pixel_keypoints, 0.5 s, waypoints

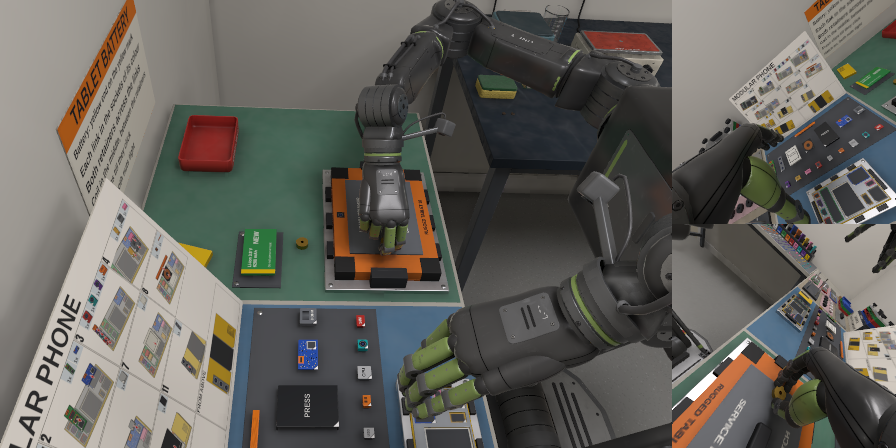R 86 27 901, -6 68 73, 10 73 -67, 12, tips 16 32 124, 24 59 126, 6 59 125, -10 43 56, -22 42 51. L 129 146 511, -7 68 73, 100 2 7, 96, tips 15 12 123, 21 -106 124, 4 -106 125, -13 -107 122, -28 -104 102. Base. Camera 710, 7 -68 -73

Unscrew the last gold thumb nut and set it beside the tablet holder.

R561445500545521489556525510t501519494i498489496m500492497r500500500l501500500 L668620501 B500500500
